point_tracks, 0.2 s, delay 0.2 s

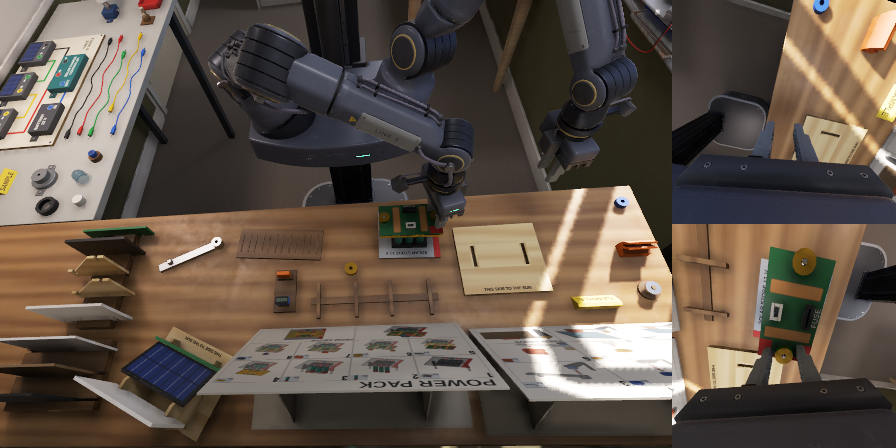R 217 -20 810, 12 49 87, -25 -83 50, 34. L 447 -114 787, 11 49 87, 17 85 -50, 27. Base. Camera 1659, -11 -49 -87
0: (442.7, 181.4, 0.706)
1: (440.1, 224.1, 0.796)
2: (430.6, 203.5, 0.823)
10: (572.5, 128.6, 0.684)
11: (552.5, 177.7, 0.776)
12: (542.5, 160.4, 0.799)
base: (0.000, 0.000, 0.000)

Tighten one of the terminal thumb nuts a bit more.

0: (443.0, 181.7, 0.707)
1: (435.1, 220.9, 0.802)
2: (435.6, 206.9, 0.819)
10: (572.5, 128.7, 0.684)
11: (552.6, 177.7, 0.776)
12: (542.6, 160.4, 0.799)
